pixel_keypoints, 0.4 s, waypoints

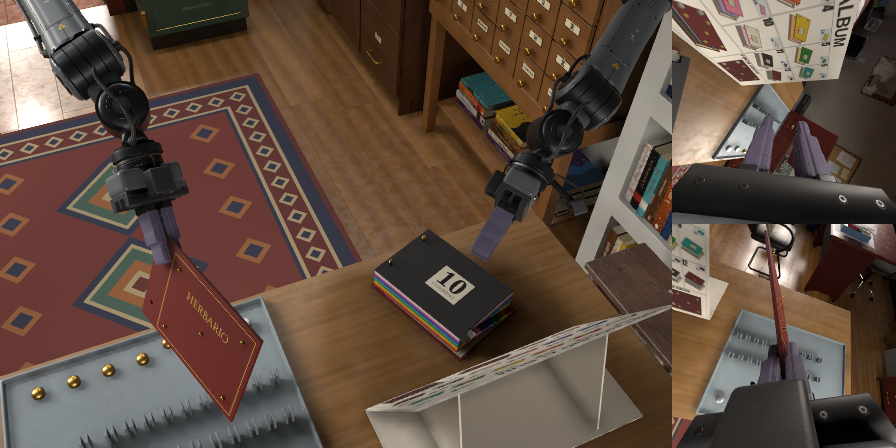R -234 41 969, 30 96 -1, -69 21 -69, 9. L 223 37 1059, -54 84 -8, -20 -22 -96, 27. Base. Camera 1081, -2 -68 -73

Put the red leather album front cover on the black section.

R398398525428515523420519526 L664432396622547423623541427 B500500500
